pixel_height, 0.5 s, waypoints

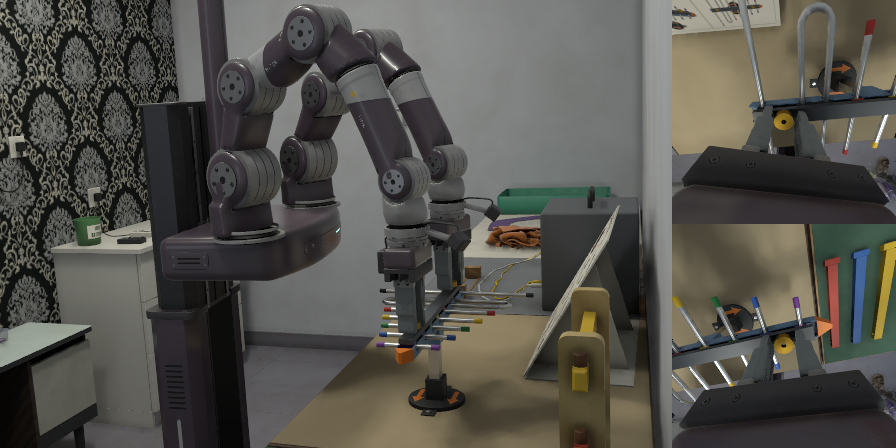R 97 349 1195, 0 100 -1, -40 -1 -92, 32. L 195 351 1457, 0 100 0, -60 0 -80, 32. Base. Camera 535, -1 16 99, 100 6 0

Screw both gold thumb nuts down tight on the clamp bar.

R411320185500419502500 L449280183500419500500 B500500500
